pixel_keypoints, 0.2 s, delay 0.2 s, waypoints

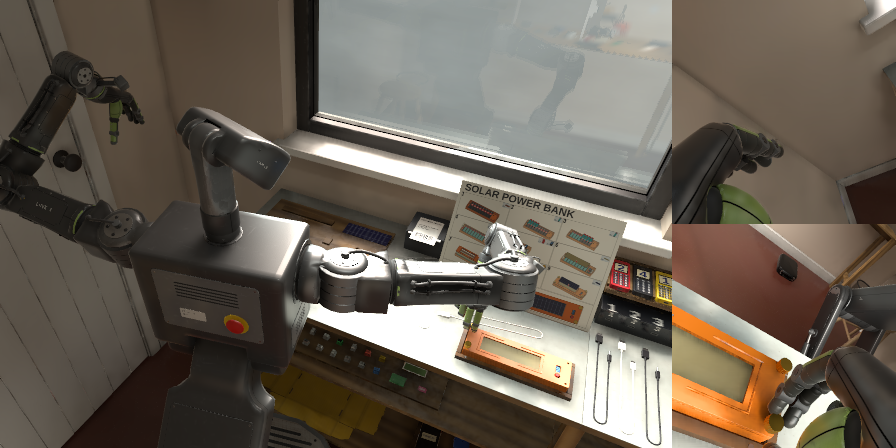R 352 247 1247, -3 80 60, -58 48 -66, 20, tips 15 30 124, 24 67 126, 7 63 125, -10 40 66, -21 39 60. L -544 -246 1280, -2 79 62, -24 59 -77, 96, tips 15 12 123, 21 -106 124, 4 -106 125, -13 -107 122, -28 -104 102. Base. Camera 1006, 3 -79 -62

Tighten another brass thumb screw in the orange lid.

R647596498639641495634653499t500506500i500500499m500499500r500500499l500500500 L280292500 B500500500
